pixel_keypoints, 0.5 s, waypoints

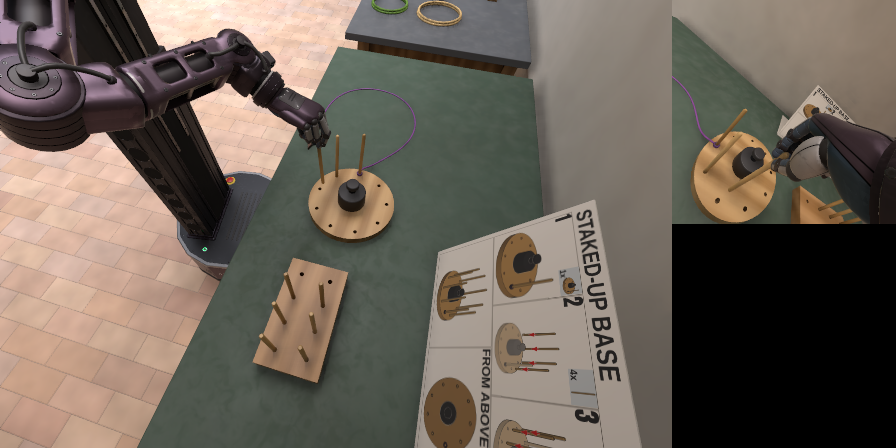R -39 -166 614, 21 57 79, 92 16 -36, 0, tips 13 33 105, 20 46 105, 5 46 105, -8 34 51, -18 34 47. Base. Camera 628, 1 -52 -86

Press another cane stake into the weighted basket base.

R462299533477378527483379531t500504499i500498499m500498499r500500500l500500500 B500500500
